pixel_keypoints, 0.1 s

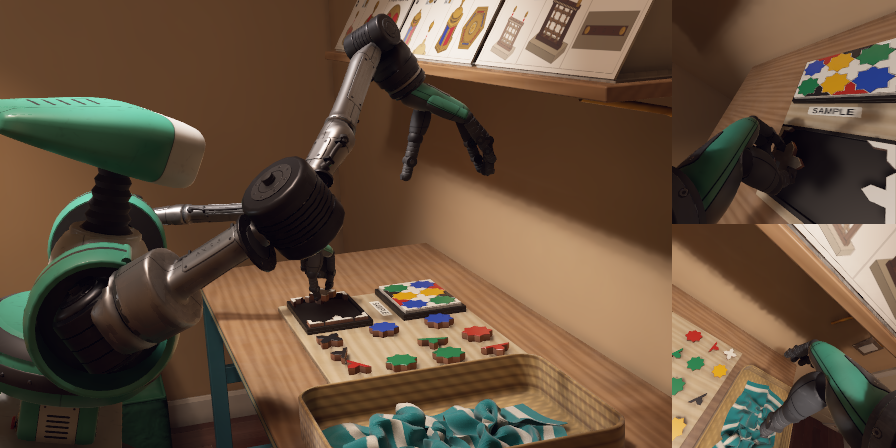R 160 -81 1403, 6 97 23, 98 -11 20, 96, tips 15 -12 123, 21 106 124, 4 106 125, -13 107 122, -28 104 102. L -29 140 1977, 7 97 22, -49 23 -84, 13, tips 15 -27 124, 15 -67 125, 7 -44 66, -10 -42 59, -22 -41 53. Base. Camera 636, -6 -97 -23

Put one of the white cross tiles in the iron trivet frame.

R604295500 L482518498484602501489598495t501496499i501504499m500500500r500500500l500500500 B500500500
